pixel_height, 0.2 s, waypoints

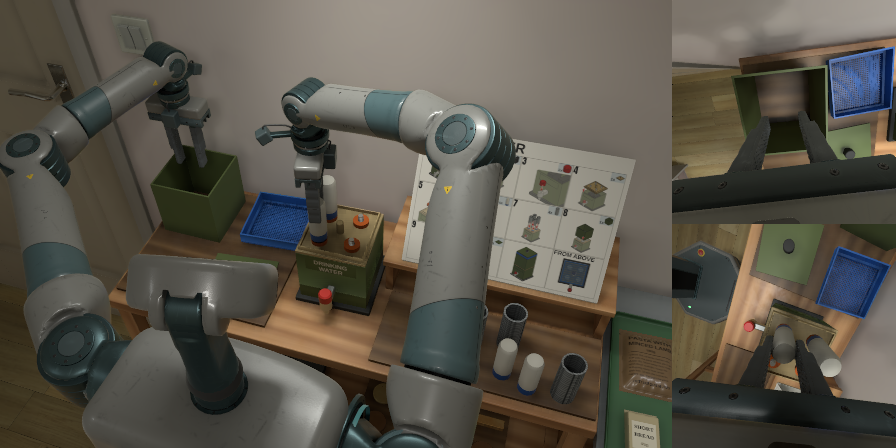R -78 920 924, 0 100 0, 10 0 99, 35. L -378 977 1160, 0 100 0, 96 0 -29, 46. Base. Camera 1175, -3 72 69, 100 4 0

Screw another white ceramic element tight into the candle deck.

R315209253499540499493 L191158198500500500500 B500499500
